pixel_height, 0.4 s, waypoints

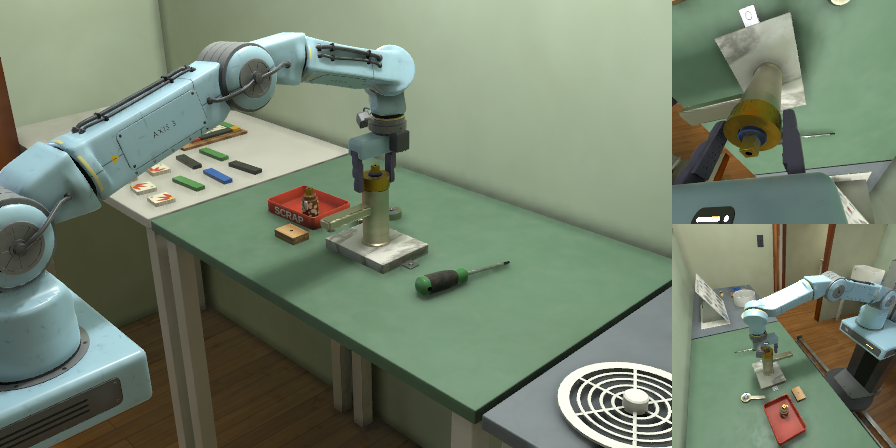R 75 536 1378, -1 100 0, 78 0 62, 64. Base. Camera 680, -2 42 91, 100 4 0

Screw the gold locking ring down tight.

R373173145500396500500 B500500500
